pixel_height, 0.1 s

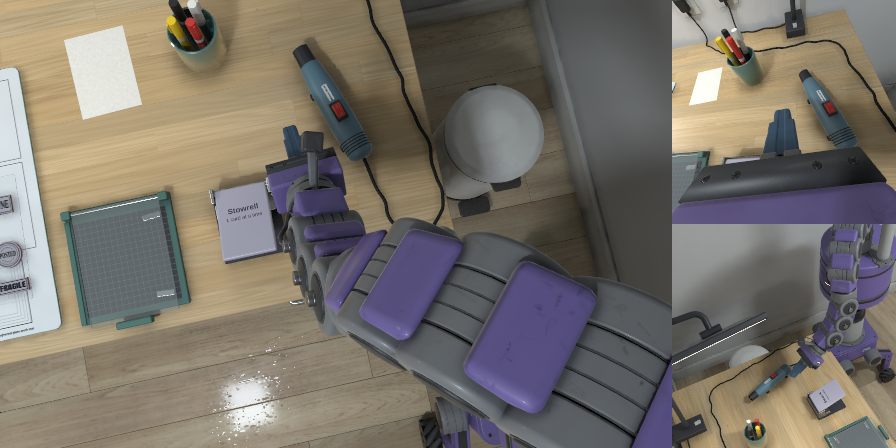R -55 769 194, -24 62 75, 96 4 28, 0. Camera 914, 1 100 9, 100 -1 0

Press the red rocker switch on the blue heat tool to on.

R297129132499504497500
